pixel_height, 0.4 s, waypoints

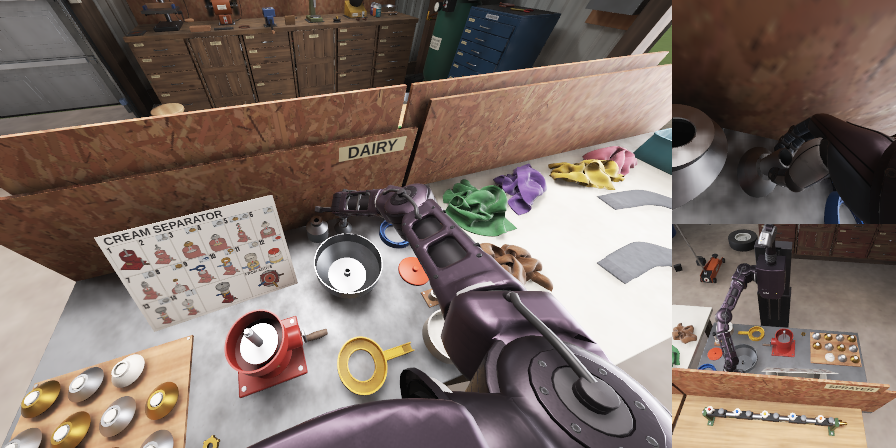R 28 637 556, 0 100 0, 22 0 98, 18, tips 12 24 104, 20 55 106, 5 55 105, -8 34 52, -18 33 47. Base. Head -18 50. Camera 681, 0 77 64, 100 0 0

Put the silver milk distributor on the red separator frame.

R343216058500500500485t502514496i499491498m500493498r500500497l500501497
